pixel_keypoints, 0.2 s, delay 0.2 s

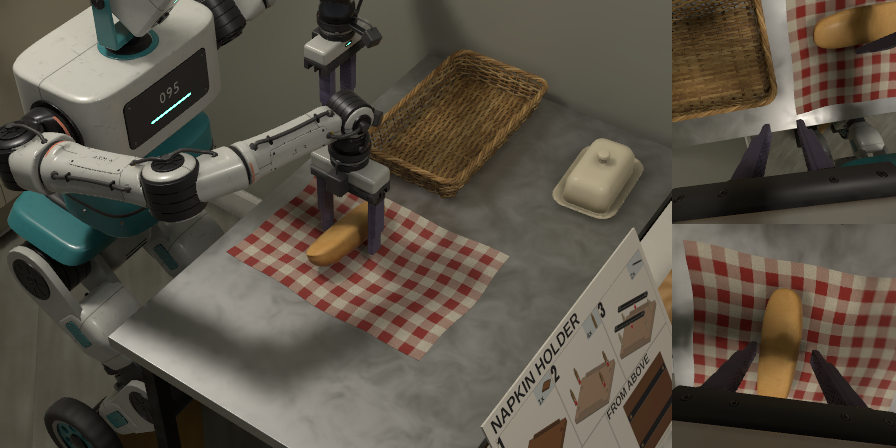R 25 16 1890, 2 72 69, 79 41 -45, 89. L 4 -209 2002, 1 72 69, -61 55 -57, 42. Base. Camera 1355, -1 -72 -69

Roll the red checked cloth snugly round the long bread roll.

R510412488487472489537512488 L499249499 B500500500
